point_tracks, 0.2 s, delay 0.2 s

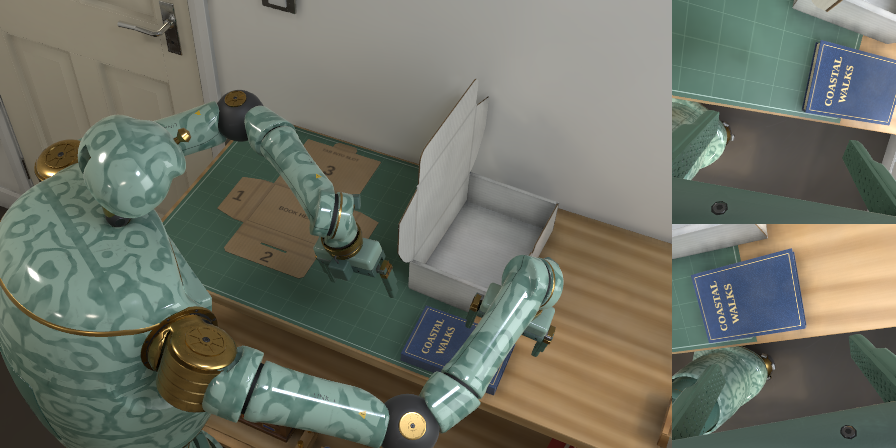R 288 190 1546, -4 49 87, 91 38 -17, 110. L 48 105 1627, 27 58 77, 87 20 -46, 110. Base. Camera 2269, -2 -69 -72
0: (518.2, 305.1, 1.442)
1: (467.4, 318.5, 1.557)
2: (538.5, 349.1, 1.535)
10: (344.4, 243.9, 1.535)
11: (394.0, 289.7, 1.597)
12: (330.6, 273.1, 1.657)
base: (0.000, 0.000, 0.000)

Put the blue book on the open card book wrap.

0: (517.5, 308.2, 1.447)
1: (466.9, 321.2, 1.562)
2: (537.7, 351.8, 1.541)
10: (343.8, 247.3, 1.540)
11: (393.6, 292.5, 1.602)
12: (330.6, 275.9, 1.662)
base: (0.000, 0.000, -0.001)
